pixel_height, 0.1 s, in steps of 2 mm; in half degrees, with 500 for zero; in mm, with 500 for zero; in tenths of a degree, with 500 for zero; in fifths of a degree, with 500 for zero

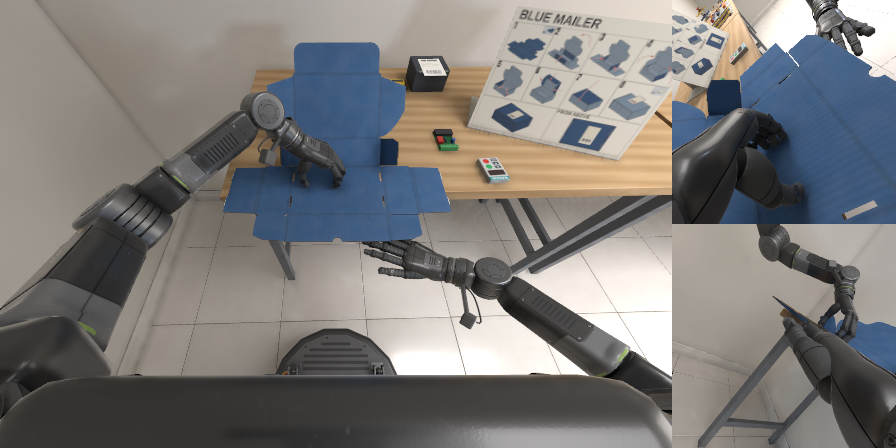R 133 588 234, -58 79 22, -74 -62 28, 30, tips 56 104 74, 27 143 97, 4 153 102, -17 145 98, -40 123 85. L -41 478 427, 0 100 1, -100 0 0, 61, tips 15 -10 124, 21 -87 125, 4 -85 124, -12 -87 122, -27 -89 109. Base. Head 0 55. Camera 1355, 0 85 53, 100 0 0

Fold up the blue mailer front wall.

R387267383500500500501t500500500i500500500m500500500r499499501l500500500 L319186431499500502503t500502500i501500500m500498500r500500500l500500500 B500500500
